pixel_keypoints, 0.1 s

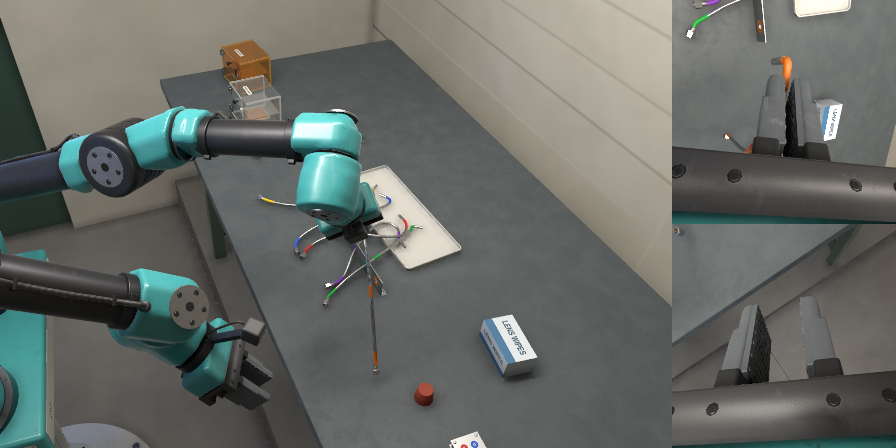R -112 229 851, 67 60 44, -3 60 -80, 26. L 37 0 1028, 25 26 93, 92 -37 -15, 4. Camera 953, 4 -73 -69

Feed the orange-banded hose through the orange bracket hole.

R354676500 L504468500527495500515501499
